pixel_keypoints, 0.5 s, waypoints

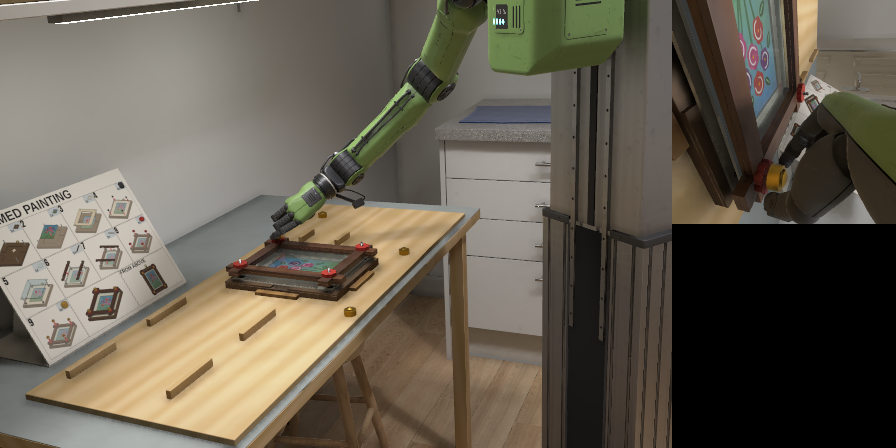R -134 20 1860, -68 55 48, -37 31 -87, 16, tips 15 25 124, 15 68 125, 6 44 74, -10 40 66. Base. Camera 648, -7 -95 -30

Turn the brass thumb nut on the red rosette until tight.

R474467499445508498439514502t501505500i500493499m500500500r500500499 B500500500
